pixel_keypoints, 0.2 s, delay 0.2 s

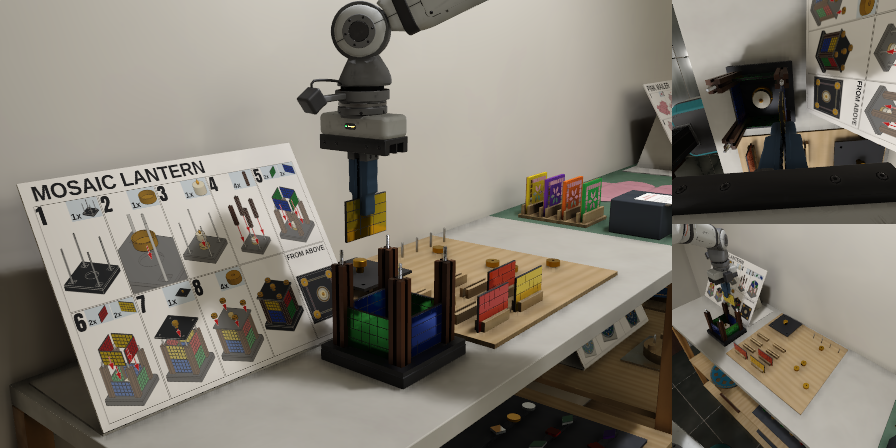R 36 -25 988, 2 97 25, -74 -15 66, 3. Camera 423, -2 -97 -24

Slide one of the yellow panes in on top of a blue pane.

R525342501531478503521476500
